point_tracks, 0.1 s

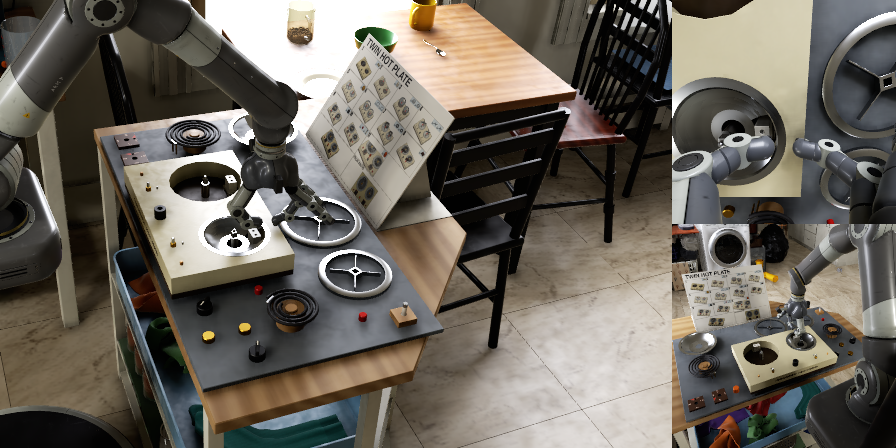R -140 0 1844, -8 80 60, 93 -15 32, 19, tips 0 -22 158, 30 123 159, 0 20 160, -30 123 158. Base. Camera 2050, 8 -80 -59
0: (268.3, 174.3, 1.772)
1: (257.1, 224.6, 1.837)
2: (275.2, 221.7, 1.850)
3: (0.000, -0.022, 0.158)
4: (0.030, 0.123, 0.159)
5: (0.000, 0.020, 0.160)
6: (-0.030, 0.123, 0.158)
base: (0.000, 0.000, 0.000)

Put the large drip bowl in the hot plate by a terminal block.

0: (266.6, 159.2, 1.776)
1: (256.1, 209.8, 1.842)
2: (273.4, 207.4, 1.853)
4: (0.030, 0.124, 0.157)
5: (0.000, 0.019, 0.160)
6: (-0.030, 0.125, 0.157)
